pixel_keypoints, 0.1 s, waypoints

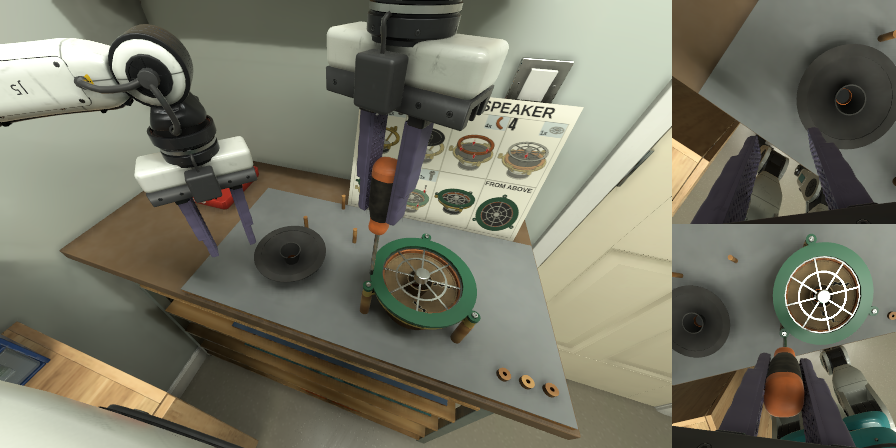R 54 -23 306, 0 71 71, 75 47 -47, 29. L -176 29 435, 0 71 71, 90 -31 31, 51. Base. Head 15 45. Camera 477, 0 -71 -71

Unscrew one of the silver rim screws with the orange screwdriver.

R560326526531466514557489524 L370436501416514500374535499 B500500500 E498500
